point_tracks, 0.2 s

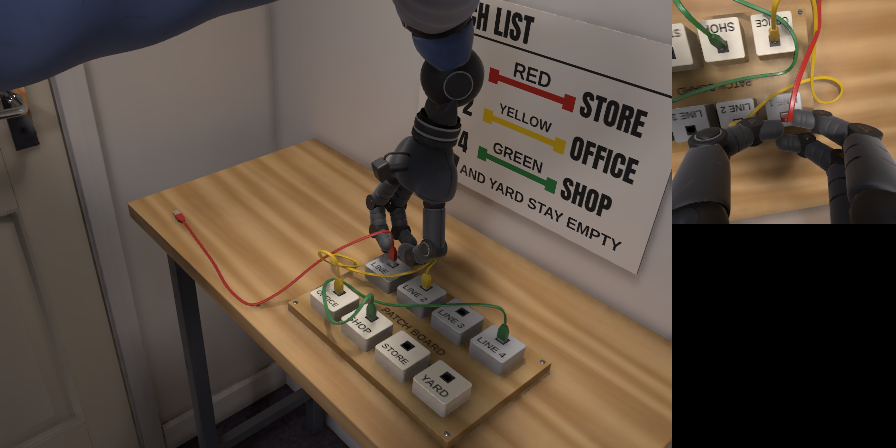R 91 41 927, -19 84 50, -47 -53 71, 0, tips 0 -12 159, 15 15 162, -15 1 156. Base. Camera 605, 1 -83 -55
0: (420.6, 177.7, 0.866)
1: (402.5, 255.4, 0.920)
2: (395.0, 247.5, 0.934)
3: (0.000, -0.012, 0.159)
4: (0.015, 0.015, 0.162)
5: (-0.015, 0.001, 0.156)
base: (0.000, 0.000, 0.000)

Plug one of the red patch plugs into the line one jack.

0: (420.8, 179.0, 0.867)
1: (402.7, 256.5, 0.921)
2: (395.2, 248.6, 0.935)
3: (0.000, 0.002, 0.150)
4: (0.015, -0.002, 0.153)
5: (-0.015, -0.001, 0.154)
